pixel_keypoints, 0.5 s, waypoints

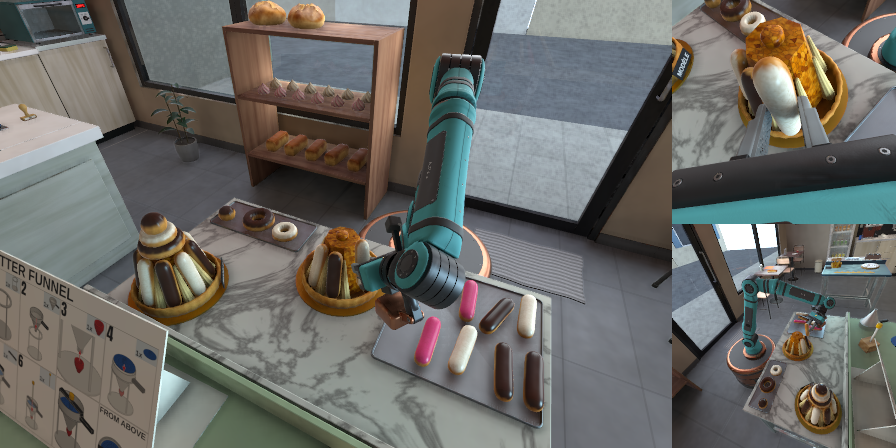R 62 89 730, -37 4 93, 89 -29 36, 31. Camera 1444, 0 -78 -62

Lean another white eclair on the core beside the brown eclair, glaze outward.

R548574553513571547530560543
